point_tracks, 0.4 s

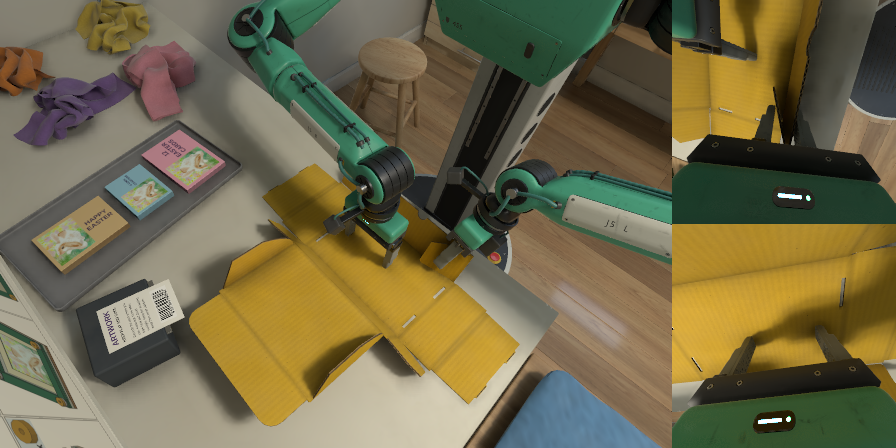R 64 41 813, -5 56 83, -70 -61 37, 89. L 206 63 779, -39 58 72, 69 -33 64, 26. Base. Camera 710, 5 -55 -83
0: (375.8, 207.9, 0.713)
1: (388.7, 262.3, 0.793)
2: (347.7, 226.8, 0.833)
10: (487.3, 219.0, 0.693)
11: (451.7, 252.0, 0.794)
12: (438.8, 261.5, 0.764)
base: (0.000, 0.000, 0.000)

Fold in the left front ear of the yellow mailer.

0: (374.1, 211.5, 0.723)
1: (387.7, 264.8, 0.802)
2: (347.0, 230.0, 0.843)
10: (502.6, 206.4, 0.666)
11: (463.9, 242.1, 0.767)
12: (451.0, 251.5, 0.738)
